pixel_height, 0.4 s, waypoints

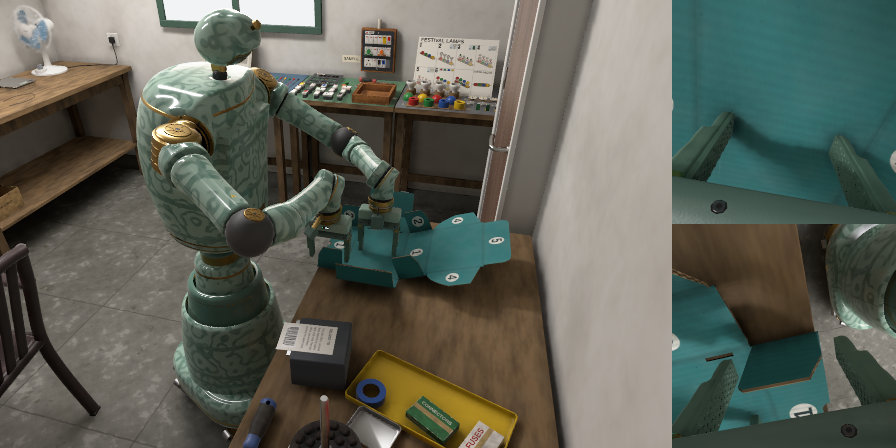R -21 742 1029, 2 100 9, -96 -1 26, 84. L 113 778 1108, -4 99 -13, 97 0 -26, 83. Base. Camera 794, 0 53 85, 100 0 0

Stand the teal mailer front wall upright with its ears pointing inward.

R330254052500499500500 L376250003500500500499 B500500500
